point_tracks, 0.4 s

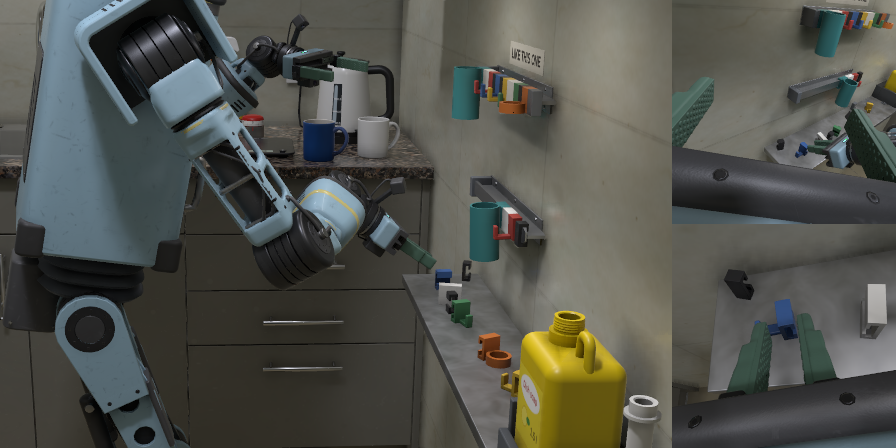R 165 64 1787, 80 54 27, 16 25 -96, 23. L 19 -310 1975, 81 23 -55, -59 28 -76, 110. Base. Camera 572, 2 -97 -25
0: (373.6, 222.4, 1.755)
1: (422.1, 254.6, 1.808)
2: (427.9, 261.2, 1.766)
10: (298.0, 61.8, 2.041)
11: (325.4, 75.3, 1.926)
12: (362.9, 65.0, 2.025)
base: (0.000, 0.000, 0.000)

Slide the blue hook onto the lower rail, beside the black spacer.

0: (378.5, 229.2, 1.759)
1: (426.7, 261.1, 1.812)
2: (432.6, 267.9, 1.771)
10: (298.1, 61.8, 2.041)
11: (325.4, 75.3, 1.926)
12: (362.9, 65.1, 2.025)
